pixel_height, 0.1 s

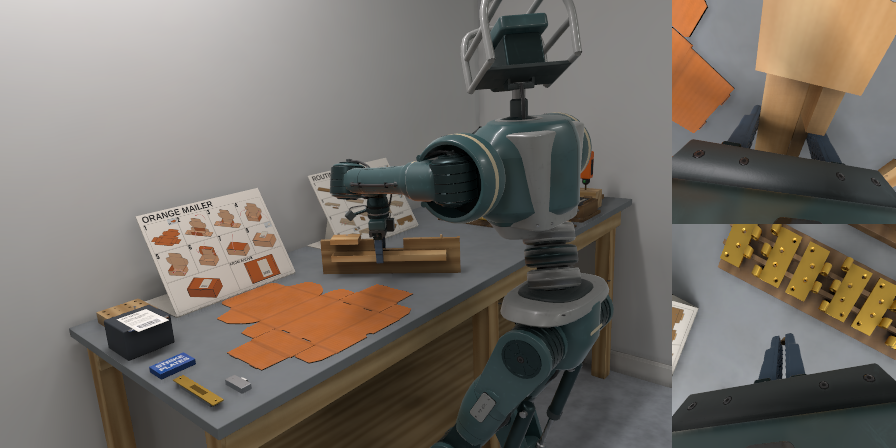R 479 440 2034, 4 94 34, 100 -1 -10, 6. L 94 528 1636, 1 100 0, 19 0 98, 58. Base. Camera 590, -2 25 97, 100 8 0

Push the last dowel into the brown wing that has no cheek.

R476190150500500500494 L380255061500500500515 B500500500
